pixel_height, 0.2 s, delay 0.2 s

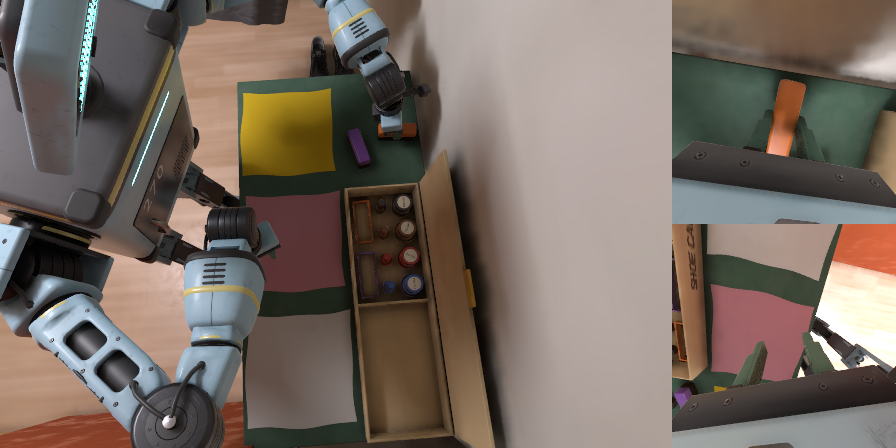R -164 882 164, 4 100 -8, -88 -1 -48, 50. L 161 995 538, 26 97 1, 1 0 -100, 31. Base. Camera 1039, 0 96 27, 100 0 0

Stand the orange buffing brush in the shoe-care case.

R258259157 L396122086500503500489 B500500500
